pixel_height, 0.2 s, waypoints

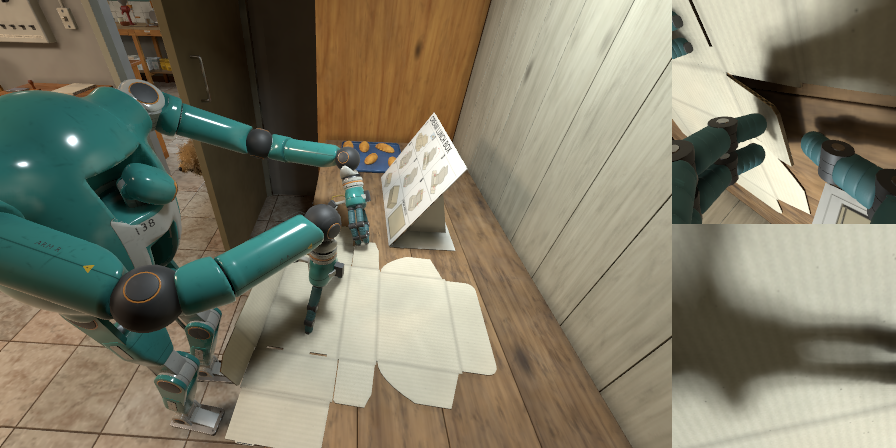R -18 591 451, 1 100 1, 35 -1 94, 126, tips 0 -88 137, 12 84 140, -12 84 140. L 90 566 643, 21 73 -65, 36 56 74, 23, tips 0 20 145, 12 -20 147, -12 -20 147. Base. Camera 599, 1 62 78, 100 -2 0

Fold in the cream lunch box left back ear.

R323301000499500501500t500511506i500493503m500494503 L363242034498501500501t500500500i500500500m500500500 B500500500
